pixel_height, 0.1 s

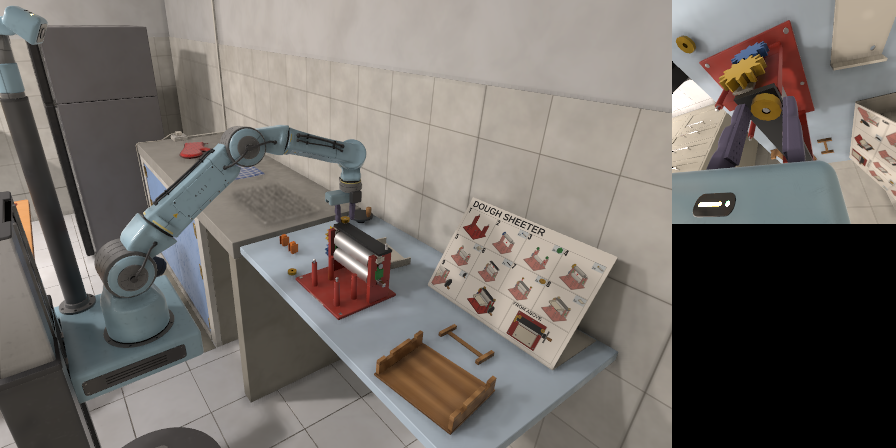R 49 563 1219, 1 100 -1, 90 0 44, 36. Base. Camera 752, 0 44 90, 100 -1 0

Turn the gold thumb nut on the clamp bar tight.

R347214190499442500500 B500500500
